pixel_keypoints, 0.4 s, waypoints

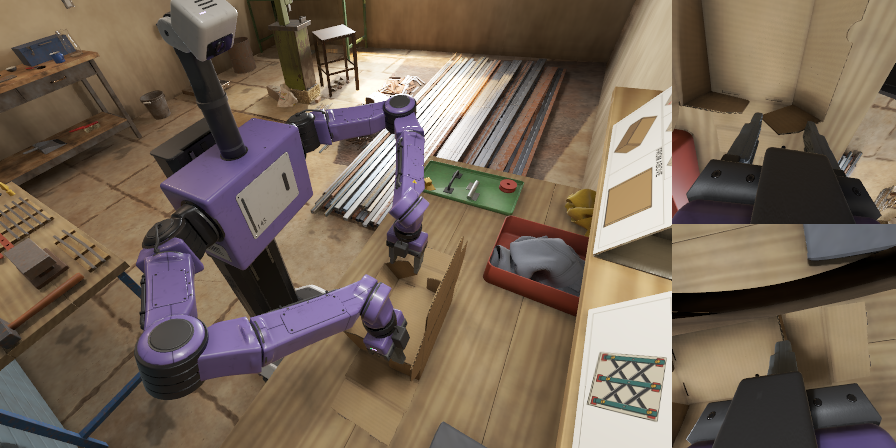R 141 303 719, 37 76 54, -53 65 -55, 0. L 195 109 883, 12 70 70, -84 -31 45, 60. Base. Camera 815, -13 -70 -71

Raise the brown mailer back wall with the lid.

R546655510562692514558706509 L590526477574562478598576481 B500500500
